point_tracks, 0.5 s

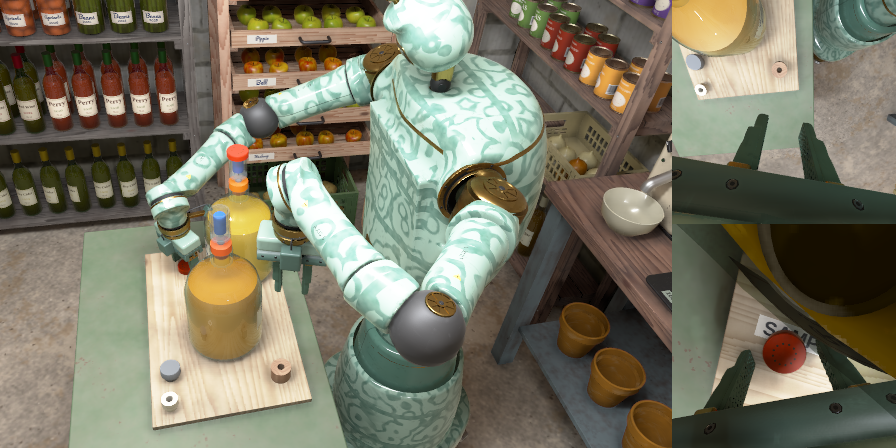R -352 95 1433, 1 69 73, 72 50 -48, 66. L -75 102 1031, -8 75 66, 99 10 0, 34. Base. Camera 1068, 8 -75 -66
0: (175.1, 228.8, 1.345)
1: (174.4, 253.7, 1.453)
2: (196.5, 273.4, 1.412)
10: (293.1, 230.9, 0.952)
11: (306.9, 285.0, 1.030)
12: (275.0, 281.7, 1.031)
base: (0.000, 0.000, 0.000)

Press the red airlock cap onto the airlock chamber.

0: (174.9, 228.7, 1.345)
1: (178.6, 257.6, 1.444)
2: (191.7, 269.2, 1.420)
